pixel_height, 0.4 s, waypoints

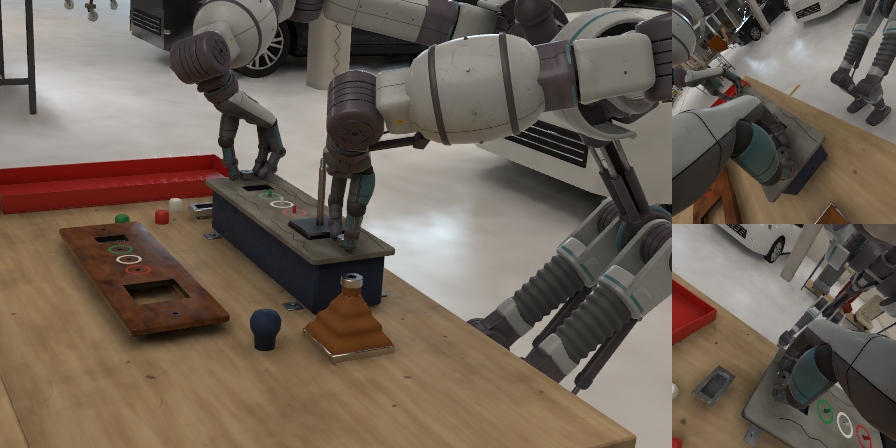R -143 484 1792, -1 100 1, 84 1 55, 32, tips 22 32 153, 30 85 155, 6 85 154. L 48 483 1432, -2 100 -1, 11 0 -99, 33, tips 22 -31 153, 30 -85 154, 6 -85 154. Base. Camera 606, 2 31 95, 100 -6 0

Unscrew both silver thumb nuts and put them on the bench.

R246168121498600500501t500500500i500500500m500500500 L346233123499600498499t500500500m500500500 B500500500
